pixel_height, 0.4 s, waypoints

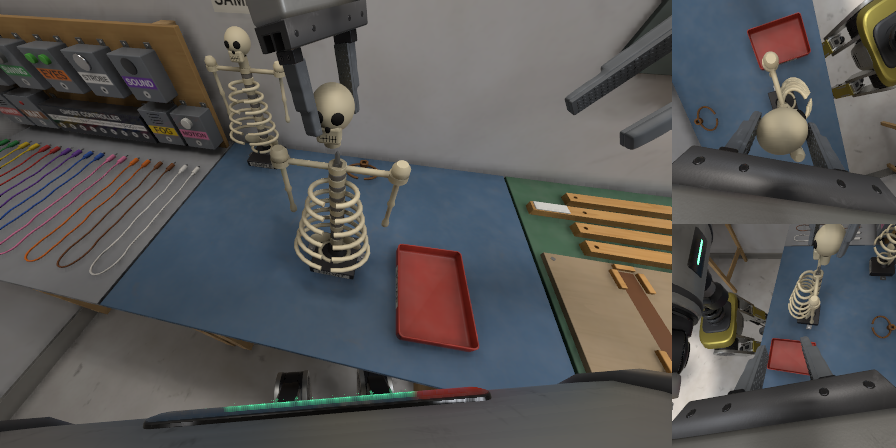R 230 92 187, -64 76 -10, -16 0 99, 46. L -4 139 279, 19 97 -16, -65 0 -76, 62. Base. Head -4 53. Camera 470, 0 80 60, 100 0 0

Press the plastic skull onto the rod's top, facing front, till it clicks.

R611111378500501500500 L338117330500501500490 B500500500 E500495
